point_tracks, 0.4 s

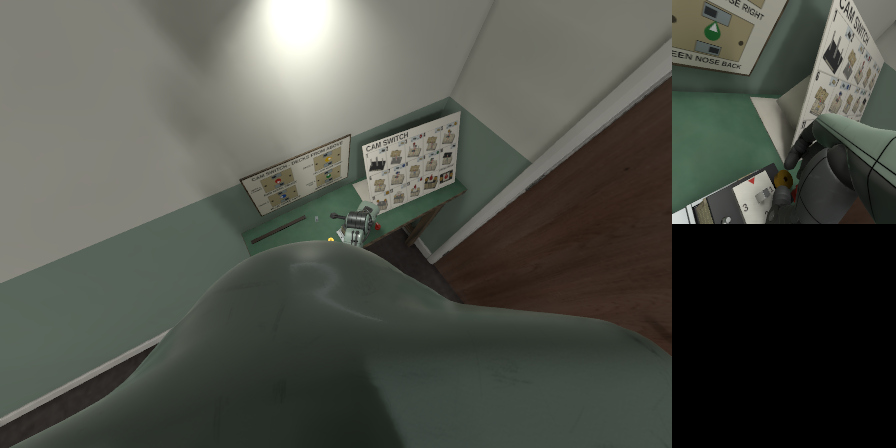R 114 -13 1008, 1 43 90, 47 -80 37, 13, tips 22 34 128, 23 80 131, 8 53 89, -13 48 80. Camera 965, 0 -45 -89
0: (364.0, 206.6, 0.899)
1: (359.6, 223.1, 1.002)
2: (362.8, 217.0, 1.014)
3: (0.022, 0.034, 0.128)
4: (0.023, 0.080, 0.131)
5: (0.008, 0.053, 0.089)
6: (-0.013, 0.048, 0.080)

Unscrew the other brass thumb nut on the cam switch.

0: (364.0, 206.7, 0.900)
1: (359.7, 222.9, 1.003)
2: (362.6, 217.4, 1.014)
3: (0.022, 0.034, 0.129)
4: (0.023, 0.076, 0.131)
5: (0.008, 0.053, 0.090)
